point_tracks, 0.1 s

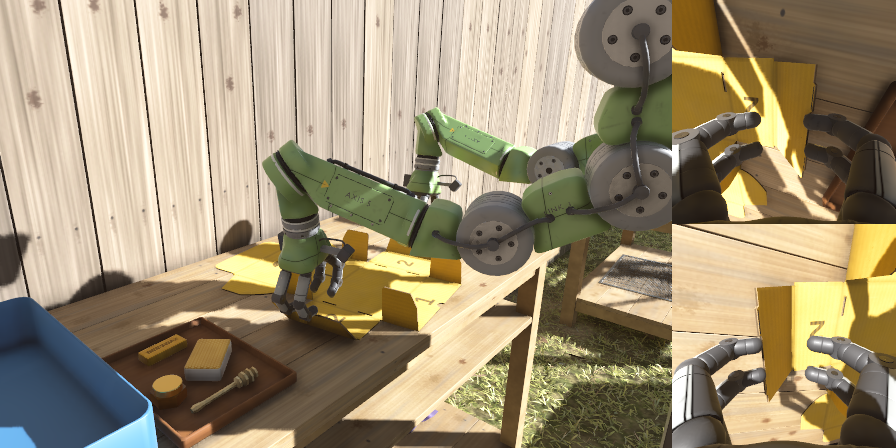R 202 17 1257, -11 98 15, -52 7 -85, 43, tips 18 -28 129, 18 31 131, -18 30 130, -18 -28 129. L -39 140 893, 10 87 47, -52 45 -72, 41, tips 18 26 129, 18 -31 130, -18 -31 131, -18 31 130. Base. Camera 480, 0 -95 -32
0: (423.6, 181.3, 1.239)
1: (422.0, 228.9, 1.284)
2: (412.2, 231.1, 1.230)
3: (0.018, -0.028, 0.129)
4: (0.018, 0.031, 0.131)
5: (-0.018, 0.030, 0.130)
6: (-0.018, -0.028, 0.129)
10: (303.5, 244.6, 0.836)
11: (302.8, 313.6, 0.871)
12: (322.1, 293.7, 0.915)
13: (0.018, 0.026, 0.129)
14: (0.018, -0.031, 0.130)
15: (-0.018, -0.031, 0.131)
16: (-0.018, 0.031, 0.130)
base: (0.000, 0.000, 0.000)

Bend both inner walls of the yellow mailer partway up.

0: (425.5, 185.6, 1.253)
1: (424.1, 232.4, 1.298)
2: (414.9, 234.9, 1.246)
3: (0.018, -0.026, 0.129)
4: (0.018, 0.030, 0.131)
5: (-0.018, 0.031, 0.130)
6: (-0.018, -0.027, 0.130)
10: (298.3, 254.4, 0.829)
11: (297.4, 324.2, 0.862)
12: (317.9, 303.1, 0.908)
13: (0.018, 0.029, 0.131)
16: (-0.018, 0.027, 0.130)
